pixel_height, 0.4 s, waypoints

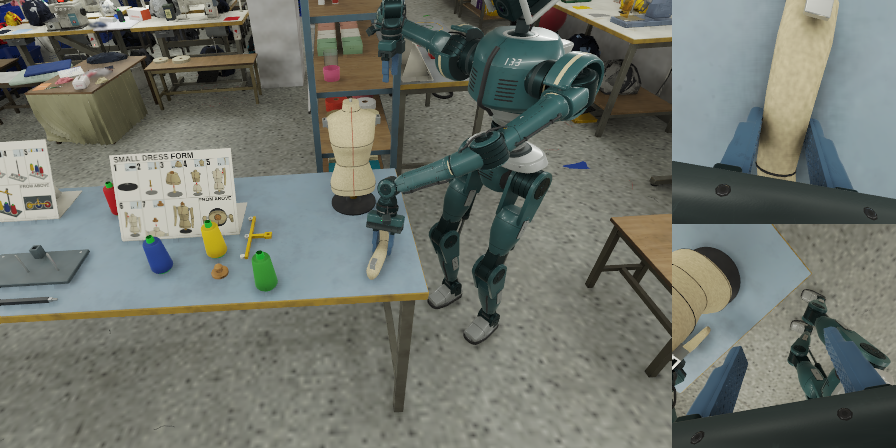R 162 483 1398, 0 100 0, 47 0 88, 70. L 100 885 943, -12 94 -32, -93 0 36, 37. Base. Camera 906, -3 63 77, 100 5 0

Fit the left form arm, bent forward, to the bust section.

R389073426501490503500 L382242048501499499490 B500500500
